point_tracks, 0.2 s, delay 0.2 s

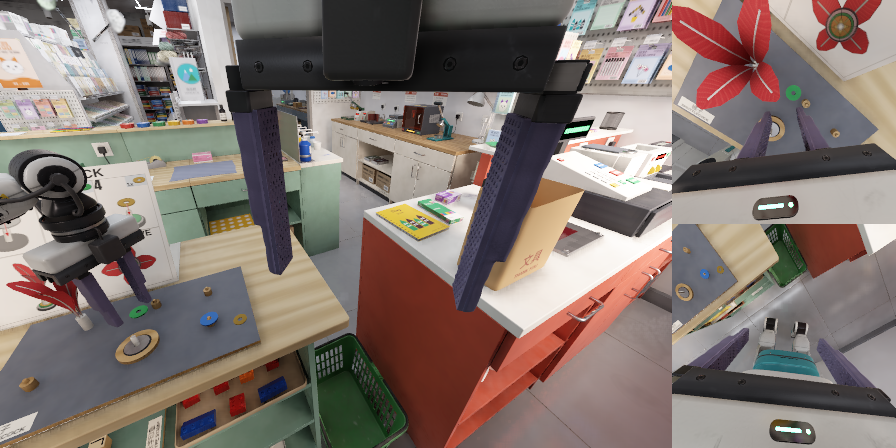R 22 34 186, 0 87 50, 96 13 -23, 128. L -389 157 467, 1 87 50, 27 -48 83, 46. Base. Camera 431, 0 -87 -50
0: (378.2, 84.3, 0.126)
1: (274.5, 252.1, 0.203)
2: (472.1, 287.0, 0.169)
10: (97.4, 255.0, 0.407)
11: (144.3, 293.7, 0.494)
12: (110.0, 320.5, 0.439)
base: (0.000, 0.000, 0.000)

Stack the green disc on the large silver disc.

10: (100.7, 249.4, 0.425)
11: (141.0, 287.4, 0.513)
12: (116.6, 313.3, 0.456)
